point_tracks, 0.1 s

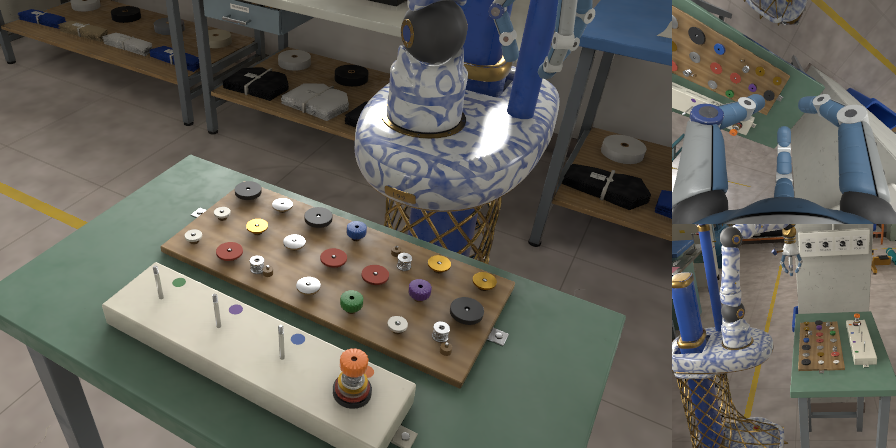R 240 -195 733, -3 79 62, 86 33 -38, 43, tips 0 -33 146, 24 14 145, -24 14 145. Base. Camera 1498, 2 -79 -62
0: (565.4, -52.1, 0.659)
1: (513.6, 50.3, 0.745)
2: (566.5, 62.4, 0.721)
3: (0.000, -0.033, 0.146)
4: (0.024, 0.014, 0.145)
5: (-0.024, 0.014, 0.145)
base: (0.000, 0.000, 0.000)

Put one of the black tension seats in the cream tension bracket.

0: (564.2, -52.6, 0.659)
1: (509.2, 49.1, 0.747)
2: (569.5, 62.7, 0.719)
3: (0.000, -0.034, 0.147)
4: (0.030, 0.017, 0.146)
5: (-0.030, 0.018, 0.146)
base: (0.000, 0.001, 0.005)
